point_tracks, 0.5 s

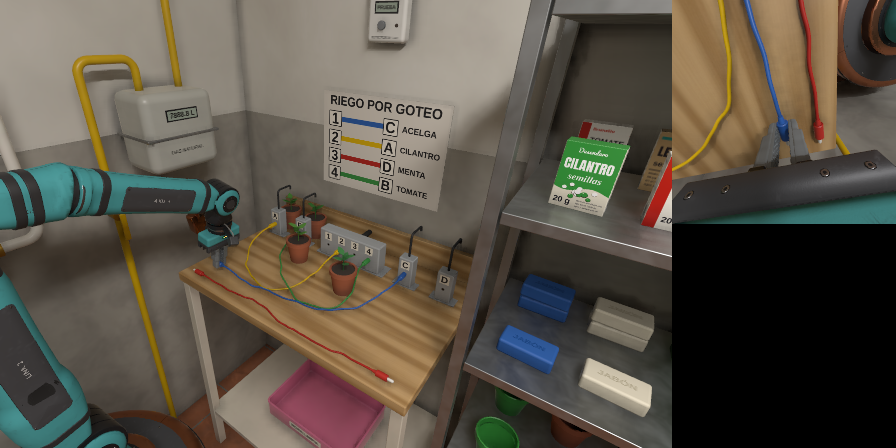R -350 114 1114, -17 83 54, -59 35 -72, 14. Camera 654, 2 -89 -46
0: (218.3, 228.1, 1.049)
1: (223.0, 258.5, 1.126)
2: (213.8, 263.3, 1.101)

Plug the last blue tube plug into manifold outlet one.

0: (252.2, 206.2, 1.001)
1: (251.3, 240.1, 1.073)
2: (244.4, 240.9, 1.063)
